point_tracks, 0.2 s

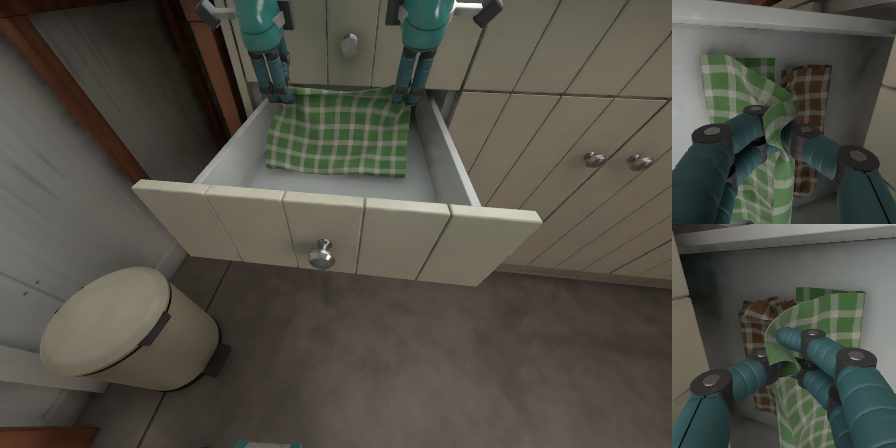R 113 -217 376, 4 36 93, -10 93 -35, 0, tips 0 -2 145, 12 2 146, -12 0 147. L -92 -231 398, 4 36 93, 12 -93 35, 0, tips 0 2 144, 12 -2 146, -12 -2 147. Base. Head 7 49. Camera 895, 0 -66 -75
0: (426.1, 2.7, 0.264)
1: (402.1, 89.4, 0.380)
2: (402.2, 98.1, 0.373)
3: (0.000, -0.002, 0.145)
4: (0.012, 0.002, 0.146)
5: (-0.012, 0.000, 0.147)
10: (258.9, 8.3, 0.286)
11: (284.2, 88.7, 0.401)
12: (281.9, 96.9, 0.394)
13: (0.000, 0.002, 0.144)
14: (0.012, -0.002, 0.146)
15: (-0.012, -0.002, 0.147)
base: (0.000, 0.000, 0.000)
head: (0.119, 0.849)

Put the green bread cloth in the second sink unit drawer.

0: (420.5, 18.9, 0.285)
1: (399.6, 94.5, 0.402)
2: (399.5, 103.1, 0.395)
3: (0.000, 0.029, 0.122)
4: (0.012, -0.022, 0.131)
5: (-0.012, -0.025, 0.130)
10: (265.0, 22.9, 0.306)
11: (287.9, 93.6, 0.423)
12: (285.9, 101.7, 0.417)
13: (0.000, -0.028, 0.122)
14: (0.012, 0.023, 0.130)
15: (-0.012, 0.023, 0.131)
head: (0.119, 0.848)
